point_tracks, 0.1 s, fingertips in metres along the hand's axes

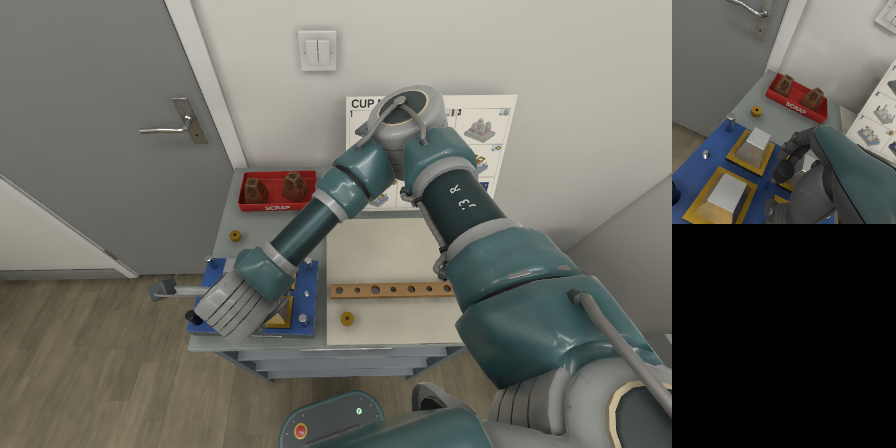R -176 123 569, -20 55 81, 4 -82 57, 48, tips 15 16 124, 24 79 125, 6 79 125, -10 41 65, -21 39 59. Base. Head -16 55. Camera 646, 0 -57 -82
0: (244.8, 256.6, 0.471)
1: (244.4, 299.9, 0.549)
2: (251.8, 268.2, 0.588)
3 thumb: (0.015, 0.016, 0.124)
4 index: (0.024, 0.079, 0.125)
5 middle: (0.006, 0.079, 0.125)
6 ring: (-0.010, 0.041, 0.065)
7 little: (-0.021, 0.039, 0.059)
base: (0.000, 0.000, 0.000)
head: (-0.277, 0.959)

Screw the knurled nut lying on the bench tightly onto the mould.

0: (237.9, 244.7, 0.450)
1: (239.2, 291.7, 0.528)
2: (246.9, 259.4, 0.566)
6 ring: (-0.010, 0.040, 0.066)
7 little: (-0.021, 0.040, 0.059)
